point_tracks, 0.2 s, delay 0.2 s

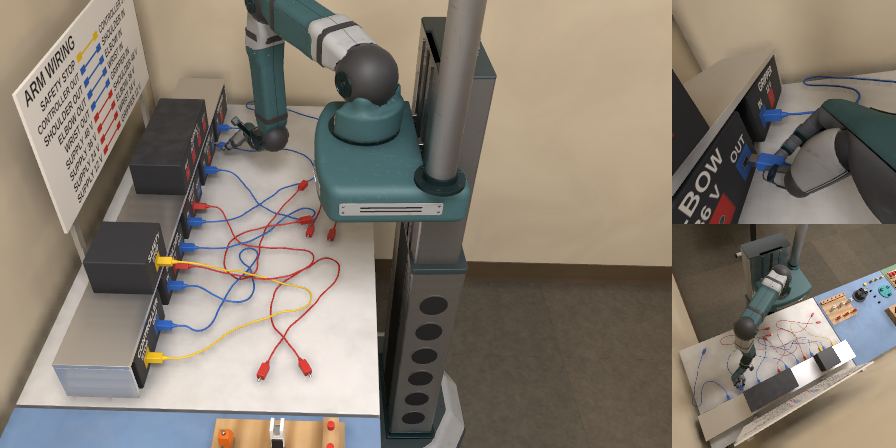R -306 -221 1728, -78 38 50, 20 -60 77, 2, tips 18 34 124, 16 59 125, 7 45 62. Base. Camera 1814, 1 -75 -66
0: (257.4, 125.4, 1.668)
1: (225.6, 146.7, 1.719)
2: (228.2, 142.7, 1.736)
3: (0.018, 0.034, 0.124)
4: (0.016, 0.059, 0.125)
5: (0.007, 0.045, 0.062)
base: (0.000, 0.000, 0.000)

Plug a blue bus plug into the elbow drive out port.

0: (254.3, 119.9, 1.662)
1: (226.9, 145.5, 1.720)
2: (228.5, 141.3, 1.734)
3: (0.020, 0.065, 0.110)
4: (0.022, 0.028, 0.109)
